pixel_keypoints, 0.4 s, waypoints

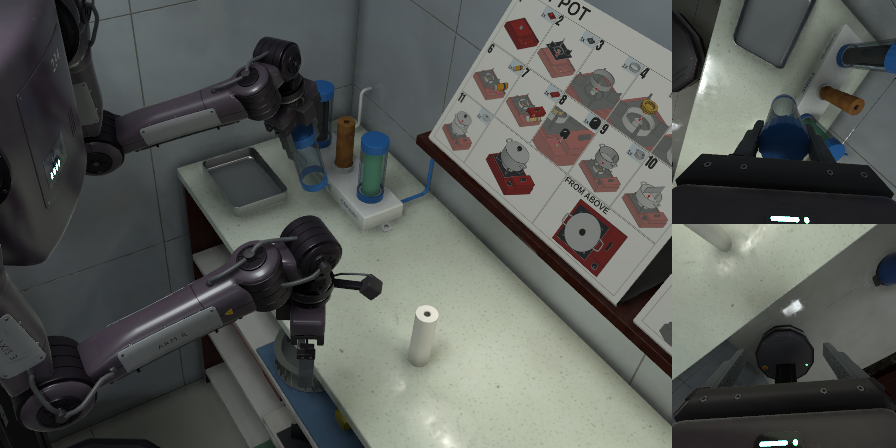R -44 184 1141, -5 74 67, 1 67 -74, 110. L -64 -157 1462, 18 60 78, 58 -70 41, 57. Base. Camera 1082, 5 -74 -67

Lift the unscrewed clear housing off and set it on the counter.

R472601500471631500469734501 L449366524467432512435447519 B500500499
